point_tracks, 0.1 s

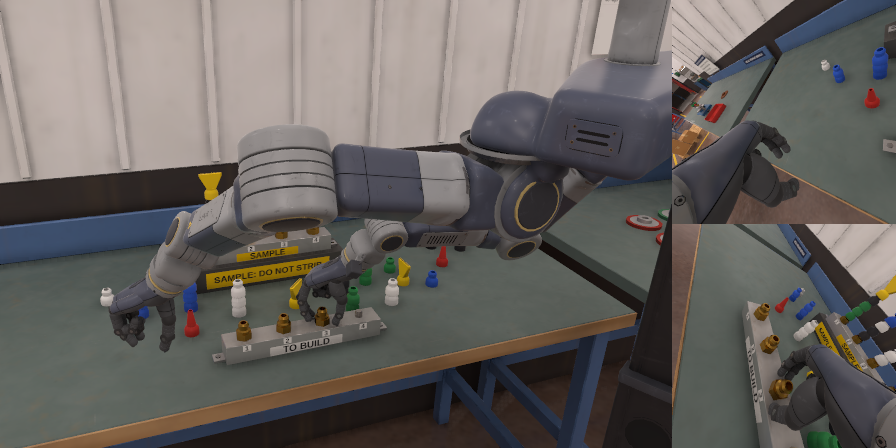R -27 186 1202, -3 91 41, -94 -16 29, 40, tips 15 19 124, 24 74 125, 7 74 126, -10 41 64, -22 39 59. L -301 187 965, -3 92 40, 93 17 -34, 38, tips 15 -20 124, 23 -74 125, 6 -73 125, -10 -40 66, -21 -39 60. Base. Camera 1555, 2 -92 -40
0: (323.1, 262.5, 1.153)
1: (335.6, 318.3, 1.194)
2: (307.8, 312.1, 1.211)
3: (0.015, 0.019, 0.124)
4: (0.024, 0.074, 0.125)
5: (0.007, 0.074, 0.126)
6: (-0.010, 0.041, 0.064)
7: (-0.022, 0.039, 0.059)
10: (141.2, 273.2, 0.917)
11: (164.0, 343.0, 0.955)
12: (134.4, 334.3, 0.975)
13: (0.015, -0.020, 0.124)
14: (0.023, -0.074, 0.125)
15: (0.006, -0.073, 0.125)
16: (-0.010, -0.040, 0.066)
17: (-0.021, -0.039, 0.060)
base: (0.000, 0.000, 0.000)

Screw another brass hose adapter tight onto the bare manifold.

0: (322.9, 262.0, 1.154)
1: (335.9, 314.7, 1.205)
2: (306.1, 315.0, 1.199)
3: (0.015, 0.020, 0.124)
5: (0.006, 0.074, 0.126)
6: (-0.010, 0.041, 0.065)
7: (-0.021, 0.039, 0.059)
10: (141.2, 273.1, 0.917)
11: (164.1, 342.9, 0.955)
12: (134.3, 334.3, 0.975)
13: (0.016, -0.020, 0.124)
